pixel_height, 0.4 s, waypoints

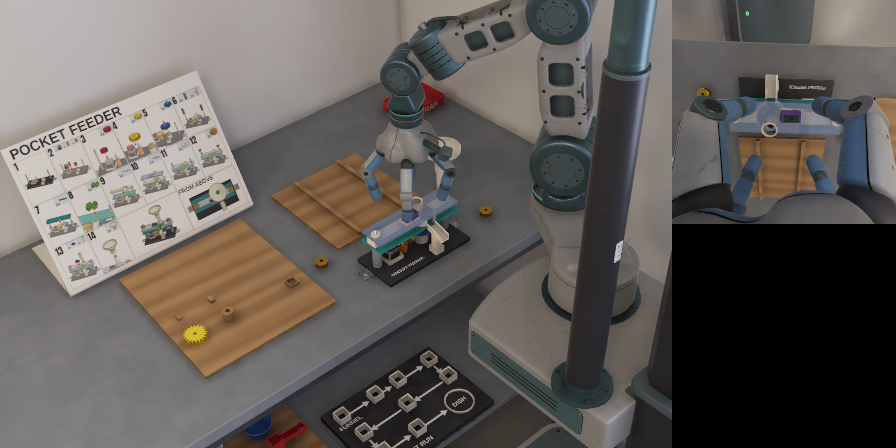R 60 1014 1354, 0 100 1, -99 0 10, 101, tips 0 -60 157, 60 0 157, 0 60 157, -60 0 158. Base. Camera 1148, -5 62 78, 100 8 0

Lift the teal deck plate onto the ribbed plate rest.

R415194125499503500501t500500500i500500500m500500500r500500500 B500500500
